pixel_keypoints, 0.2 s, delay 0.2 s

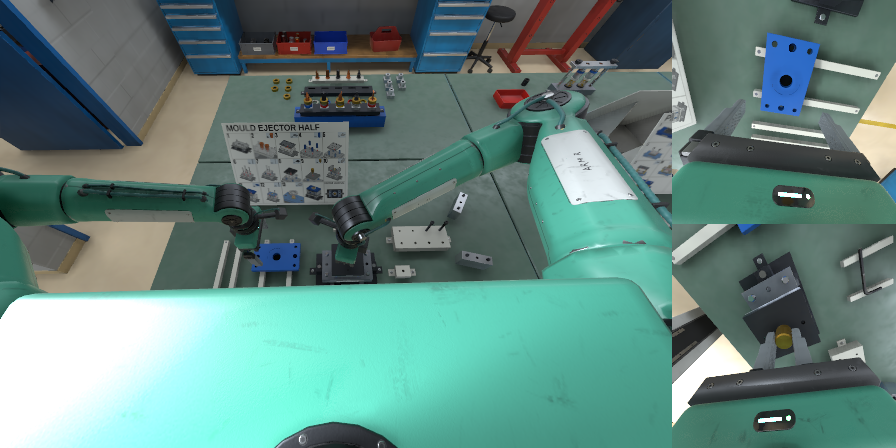R 34 88 636, 0 48 88, 25 -85 46, 24. L -223 59 668, 0 48 88, 2 88 -48, 110. Base. Head -2 61. Camera 750, 0 -48 -88

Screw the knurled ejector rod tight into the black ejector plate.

R513518501507551507514538494 L411499500 B500500500
